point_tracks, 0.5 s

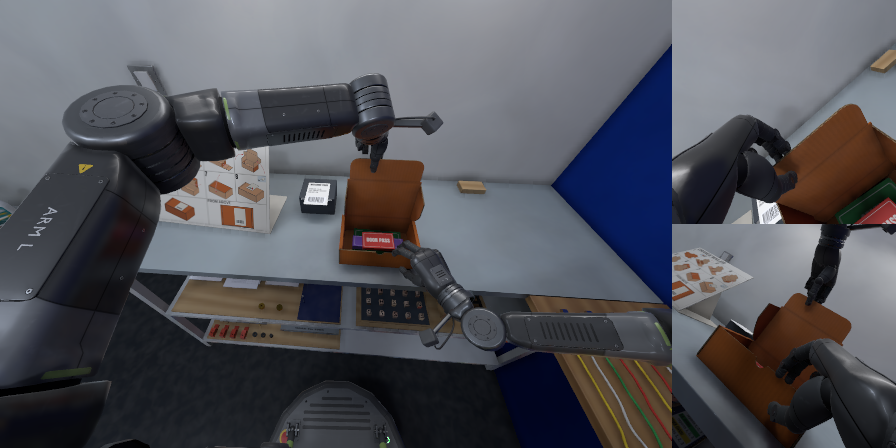R 169 98 584, -31 -2 95, -29 -95 -11, 31, tips 15 24 124, 24 70 125, 6 70 125, -10 40 66, -21 39 60. L 97 -150 561, 4 56 82, -22 81 -54, 11, tips 15 -33 124, 23 -59 125, 7 -58 125, -10 -40 66, -22 -39 59. Base. Head 1 45. Camera 1403, 0 -69 -73
0: (433.5, 270.5, 0.470)
1: (402.5, 269.6, 0.587)
2: (397.4, 251.2, 0.581)
3: (0.015, 0.024, 0.124)
4: (0.024, 0.070, 0.125)
5: (0.006, 0.070, 0.125)
6: (-0.010, 0.040, 0.066)
7: (-0.021, 0.039, 0.060)
10: (379.7, 117.2, 0.462)
11: (372.9, 167.1, 0.552)
12: (374.5, 158.8, 0.569)
13: (0.015, -0.033, 0.124)
14: (0.023, -0.059, 0.125)
15: (0.007, -0.058, 0.125)
16: (-0.010, -0.040, 0.066)
17: (-0.022, -0.039, 0.059)
base: (0.000, 0.000, 0.000)
head: (0.016, 0.785)

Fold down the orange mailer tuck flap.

0: (431.6, 272.9, 0.479)
1: (401.5, 270.9, 0.595)
2: (397.6, 257.9, 0.593)
3: (0.015, 0.023, 0.124)
4: (0.022, 0.052, 0.120)
5: (0.006, 0.060, 0.122)
6: (-0.011, 0.040, 0.066)
10: (376.0, 142.3, 0.436)
11: (372.6, 174.2, 0.550)
12: (373.9, 166.8, 0.554)
13: (0.015, -0.040, 0.124)
14: (0.024, -0.051, 0.125)
15: (0.007, -0.050, 0.125)
17: (-0.021, -0.039, 0.059)
